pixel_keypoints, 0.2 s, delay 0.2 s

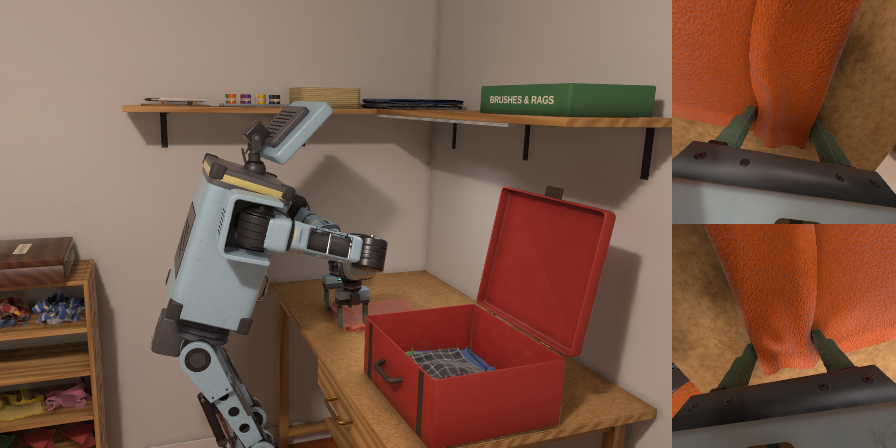R 58 340 2011, 2 98 20, 96 -7 25, 77. L 10 304 2181, 1 98 21, -96 7 -27, 77. Base. Camera 767, 2 -98 -21

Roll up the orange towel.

R514595500500647499530642500 L500573500487621499515617501
